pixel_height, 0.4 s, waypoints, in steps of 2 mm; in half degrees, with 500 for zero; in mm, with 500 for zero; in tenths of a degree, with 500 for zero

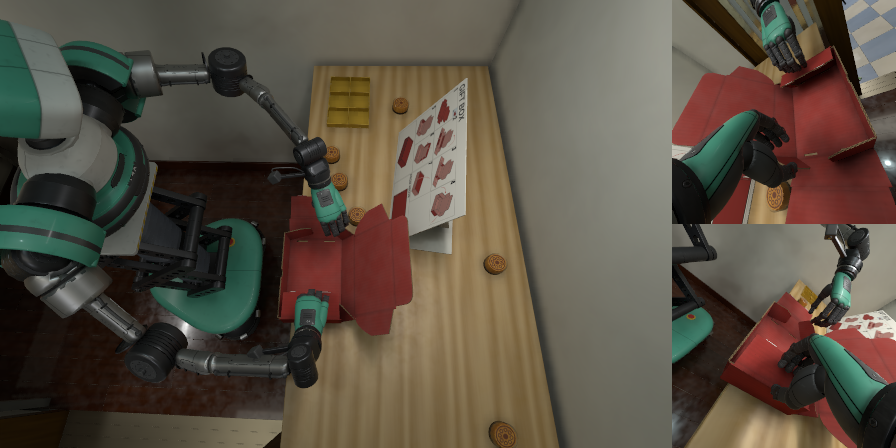R -99 891 144, 1 99 14, 1 -14 99, 28, tips 15 26 124, 21 68 126, 4 68 125, -12 69 121, -28 71 109. L -53 870 381, 4 100 1, -34 0 94, 33, tips 15 -23 124, 21 -71 125, 4 -71 125, -13 -72 122, -28 -74 109. Base. Camera 1758, -3 92 40, 100 3 0

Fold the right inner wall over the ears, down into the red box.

R307311431499500500502t500500500i500502500m500500500r500500500l500500500 L330219443499512497501t500500500i500500500m500500500r500500500l501500500 B500500500
